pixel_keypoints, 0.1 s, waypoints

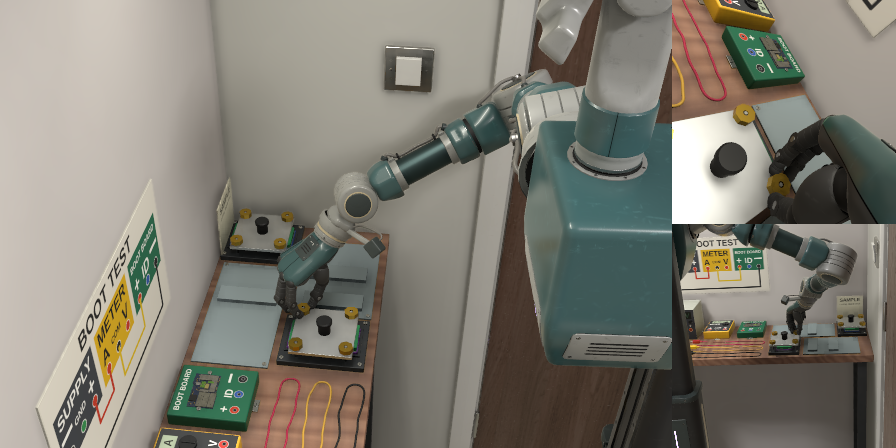R -56 145 1546, -2 78 63, -89 28 -37, 14, tips 13 32 124, 24 60 125, 6 62 125, -9 41 57, -21 41 52. Base. Camera 1108, 0 -79 -62

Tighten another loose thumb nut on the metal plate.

R466543501473619498461621504t506525490i497488496m499485494r500500500l500501498
